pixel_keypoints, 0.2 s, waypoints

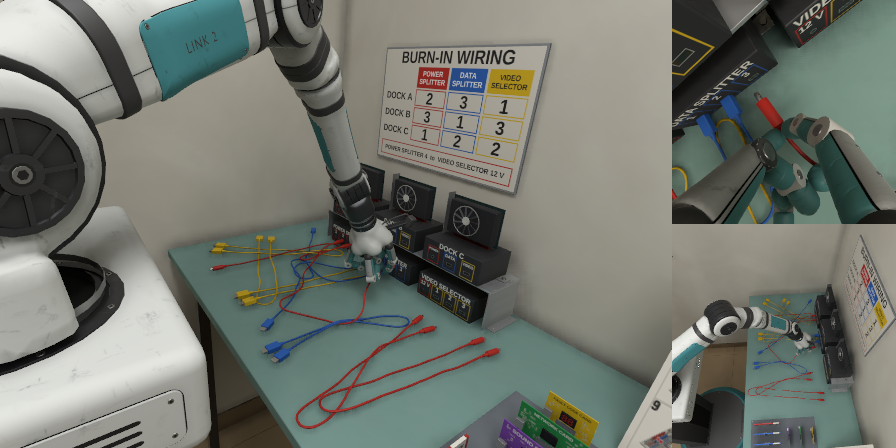R 115 108 947, 34 73 59, -74 60 -31, 39, tips 0 28 100, 8 -1 147, 16 22 108, -16 22 108, -7 -1 147. Base. Camera 1305, 6 -93 -36

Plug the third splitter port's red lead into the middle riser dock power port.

R520493526542535524527556524t500500500i480501487m500500500r500500500l518502488 B500500500
